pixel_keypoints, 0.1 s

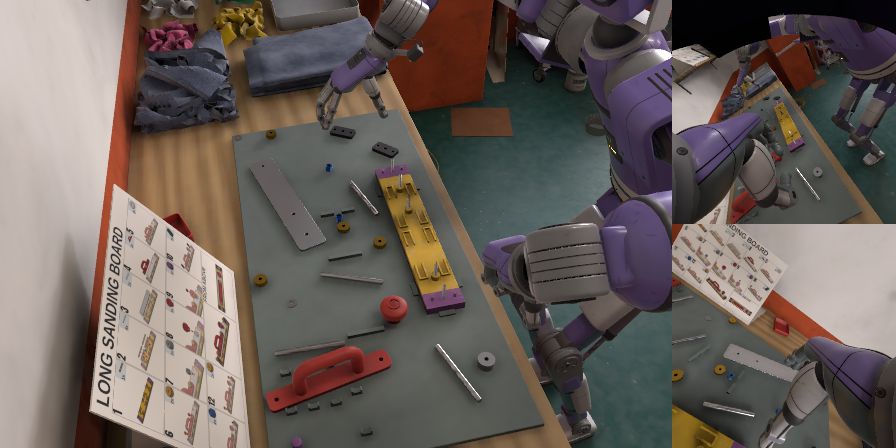R 36 -210 1246, 7 72 69, -98 18 -10, 96, tips 15 -12 123, 21 106 124, 4 106 125, -13 107 122. L 233 100 811, 11 70 71, 21 68 -71, 14, tips 17 -25 106, 18 -65 107, 6 -44 74, -10 -40 66. Base. Camera 915, -7 -71 -70

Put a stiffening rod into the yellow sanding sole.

R514260500545333500489348500t500500500i500500500m500500500r500500500 L669531546663634544661607539t501497500i500500501m500500501r500499500 B500500500
